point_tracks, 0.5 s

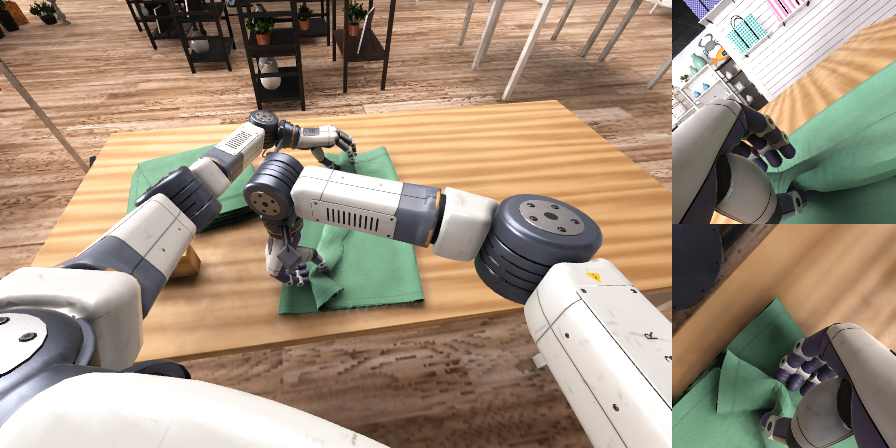R -45 93 575, 59 40 70, -77 53 35, 29, tips 15 25 124, 21 69 125, 4 69 125, -12 70 122, -28 72 109. L 21 -162 791, 59 50 64, -81 40 43, 29, tips 15 -25 124, 21 -69 126, 4 -69 125, -13 -69 122, -27 -72 109. Base. Head 22 50. Camera 541, 0 -64 -77
0: (265.2, 250.0, 0.491)
1: (321.6, 264.7, 0.566)
2: (302.8, 276.7, 0.583)
3: (0.015, 0.025, 0.124)
4: (0.021, 0.069, 0.125)
5: (0.004, 0.069, 0.125)
6: (-0.012, 0.070, 0.122)
7: (-0.028, 0.072, 0.109)
10: (314.6, 130.8, 0.714)
11: (335.5, 166.7, 0.801)
12: (350.5, 157.7, 0.780)
13: (0.015, -0.025, 0.124)
14: (0.021, -0.069, 0.126)
15: (0.004, -0.069, 0.125)
16: (-0.013, -0.069, 0.122)
17: (-0.027, -0.072, 0.109)
base: (0.000, 0.000, 0.000)
head: (0.383, 0.872)

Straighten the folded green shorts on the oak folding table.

0: (261.9, 243.6, 0.481)
1: (318.0, 262.8, 0.558)
2: (293.3, 275.6, 0.576)
3: (0.015, 0.019, 0.124)
4: (0.021, 0.073, 0.125)
5: (0.004, 0.074, 0.125)
6: (-0.012, 0.074, 0.122)
7: (-0.028, 0.076, 0.109)
10: (309.3, 128.4, 0.707)
11: (329.5, 165.8, 0.796)
12: (347.5, 154.8, 0.771)
13: (0.015, -0.020, 0.124)
14: (0.021, -0.074, 0.126)
15: (0.004, -0.074, 0.125)
16: (-0.013, -0.074, 0.122)
17: (-0.027, -0.076, 0.109)
